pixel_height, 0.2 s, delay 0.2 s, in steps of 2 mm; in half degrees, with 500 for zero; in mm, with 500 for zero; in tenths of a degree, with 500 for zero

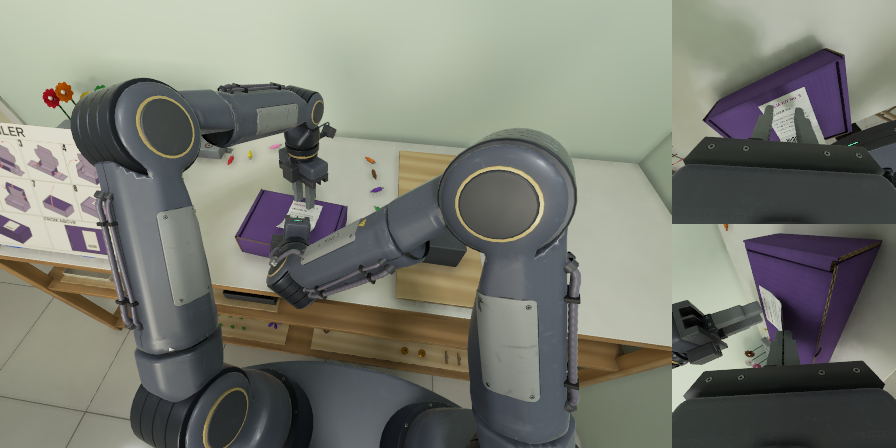R -93 547 392, -14 56 82, -15 81 -57, 0. L -75 547 480, -4 99 -17, 72 -9 -69, 30. Base. Camera 1404, 0 80 60, 100 0 0

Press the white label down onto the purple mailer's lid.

R293229428 L304205420500500500500 B500500500
